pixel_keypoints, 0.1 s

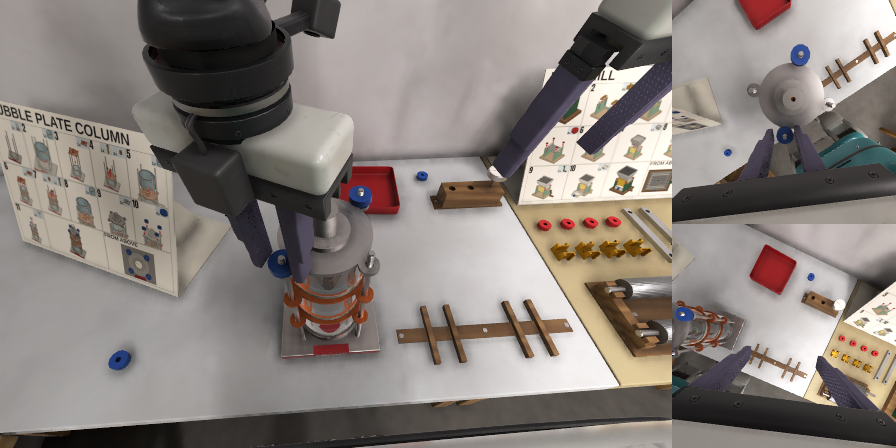R 255 -86 333, -5 52 85, 94 -26 21, 120. L -57 37 294, 0 63 78, 92 30 -24, 37. Base. Head -4 51. Camera 523, 0 -63 -78

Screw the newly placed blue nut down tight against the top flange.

R815229500 L420419503460561510430544492 B500500500
